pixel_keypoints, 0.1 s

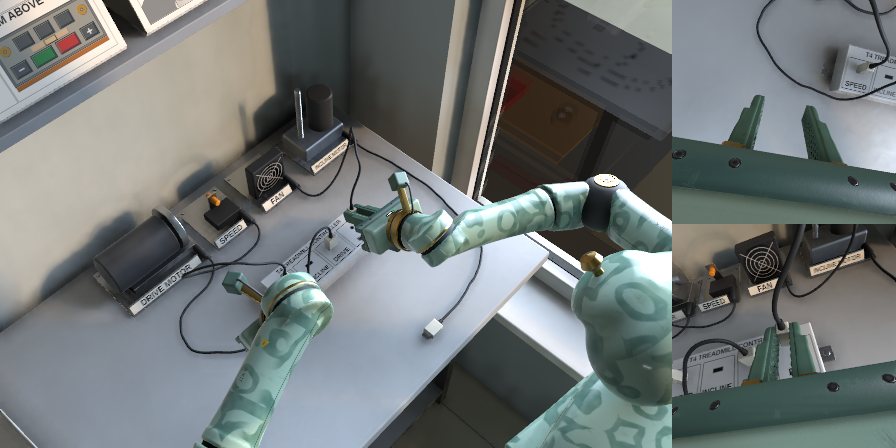R 34 -18 1339, -60 -20 78, 73 -52 43, 13. L -111 169 1142, -29 30 91, 70 -58 42, 42. Base. Camera 1162, -1 -59 -81

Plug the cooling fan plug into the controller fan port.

R564510508514493507523483502 B500500500
